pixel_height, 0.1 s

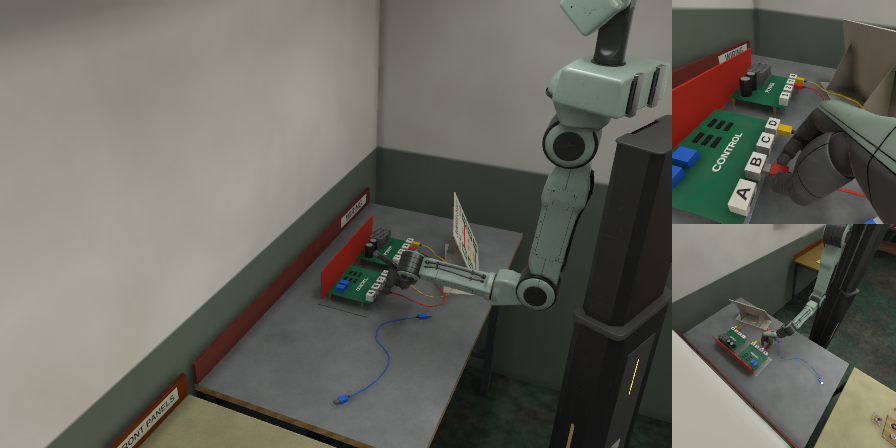R 152 1164 1715, -41 88 24, 49 0 87, 3, tips 19 41 148, 21 72 150, 8 54 76, -13 51 67. Base. Camera 1221, 0 48 88, 100 1 0

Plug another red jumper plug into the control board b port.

R384288056500500500497t504515495i502485495m500500500r500499501 B500500500
